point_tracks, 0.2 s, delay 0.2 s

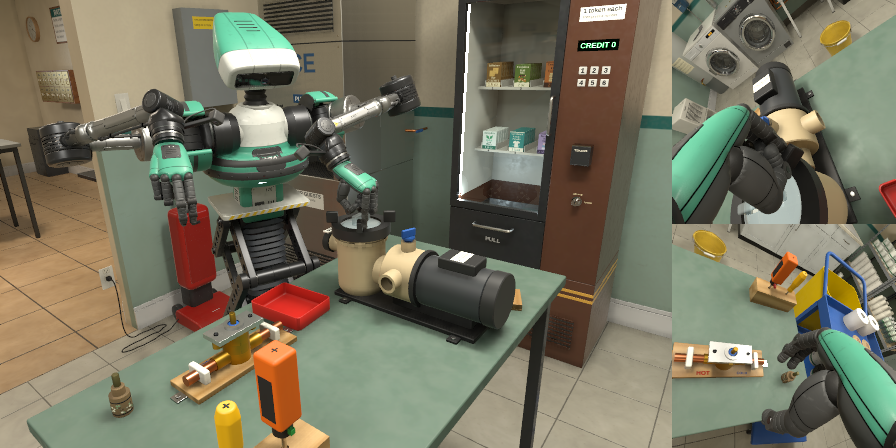R -293 -22 936, 2 94 33, 34 30 -89, 59, tips 15 10 124, 24 84 126, 6 84 125, -10 40 66, -22 39 60. L 52 -5 1096, 4 94 33, -84 -14 52, 0, tips 21 -44 80, 15 -62 128, 6 -44 74, -10 -40 66, -22 -38 60. Base. Camera 573, -4 -94 -33
0: (177.4, 150.8, 0.896)
1: (184.5, 206.1, 0.971)
2: (186.9, 217.5, 0.900)
3: (0.015, 0.010, 0.124)
4: (0.024, 0.084, 0.126)
5: (0.006, 0.084, 0.125)
6: (-0.010, 0.040, 0.066)
7: (-0.022, 0.039, 0.060)
10: (356.0, 169.4, 1.057)
11: (353.7, 220.0, 1.101)
12: (361.3, 221.2, 1.091)
13: (0.021, -0.044, 0.080)
14: (0.015, -0.062, 0.128)
15: (0.006, -0.044, 0.074)
16: (-0.010, -0.040, 0.066)
17: (-0.022, -0.038, 0.060)
base: (0.000, 0.000, 0.000)

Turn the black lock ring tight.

0: (176.7, 150.9, 0.896)
1: (183.9, 206.2, 0.971)
2: (186.2, 217.7, 0.900)
7: (-0.021, 0.039, 0.059)
10: (344.6, 170.0, 1.063)
11: (342.5, 220.2, 1.109)
12: (349.9, 221.5, 1.098)
13: (0.022, -0.044, 0.080)
14: (0.017, -0.047, 0.124)
